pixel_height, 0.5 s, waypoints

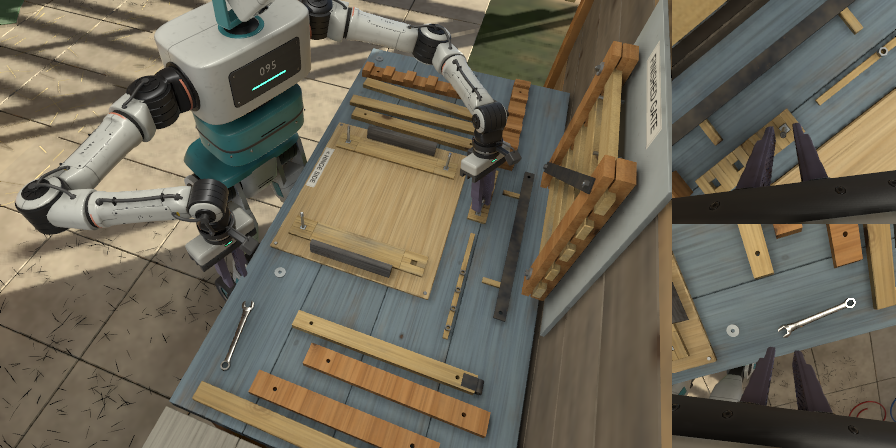R -218 895 507, 0 100 0, -71 0 -70, 26. L 385 974 771, 14 97 -18, -78 0 -62, 26. Base. Camera 1023, 0 81 58, 100 0 0

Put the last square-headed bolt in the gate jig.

R234274129 L480202049500500500475 B500500500
